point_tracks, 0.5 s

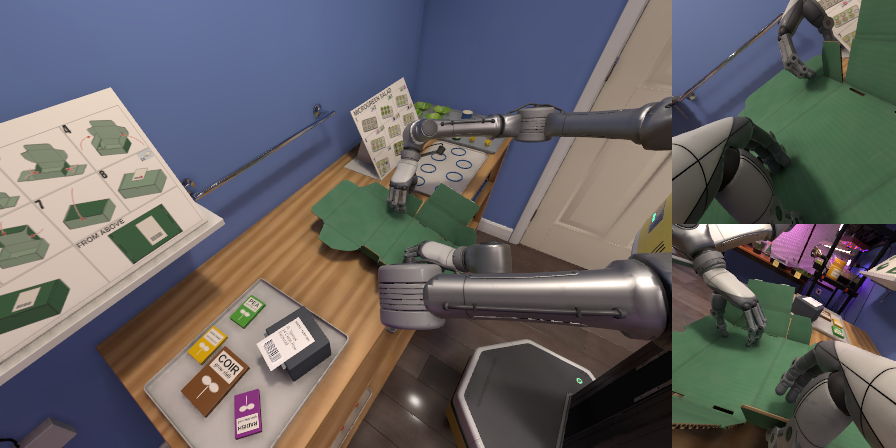R 236 -64 1024, 15 81 57, -62 53 -58, 37, tips 14 25 134, 25 78 135, 6 78 135, -12 79 132. L 258 128 917, -18 58 80, 78 58 -24, 53, tips 13 -16 134, 25 -86 135, 6 -86 135, -11 -86 131. Base. Camera 762, -5 -72 -69
0: (404.5, 171.7, 0.956)
1: (409.3, 199.9, 1.041)
2: (401.1, 208.2, 1.007)
3: (0.014, 0.025, 0.134)
4: (0.025, 0.078, 0.135)
5: (0.006, 0.078, 0.135)
6: (-0.012, 0.079, 0.132)
10: (438.7, 244.7, 0.822)
11: (431.2, 273.0, 0.908)
12: (410.6, 258.1, 0.926)
13: (0.013, -0.016, 0.134)
14: (0.025, -0.086, 0.135)
15: (0.006, -0.086, 0.135)
16: (-0.011, -0.086, 0.131)
base: (0.000, 0.000, 0.000)

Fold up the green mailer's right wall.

0: (401.1, 174.8, 0.963)
1: (407.4, 200.2, 1.052)
2: (399.4, 209.5, 1.023)
3: (0.014, 0.025, 0.135)
4: (0.025, 0.077, 0.136)
5: (0.006, 0.077, 0.135)
6: (-0.012, 0.078, 0.132)
10: (438.0, 246.3, 0.826)
11: (431.0, 274.6, 0.912)
12: (409.5, 259.1, 0.931)
13: (0.013, -0.014, 0.134)
14: (0.025, -0.085, 0.135)
15: (0.006, -0.086, 0.136)
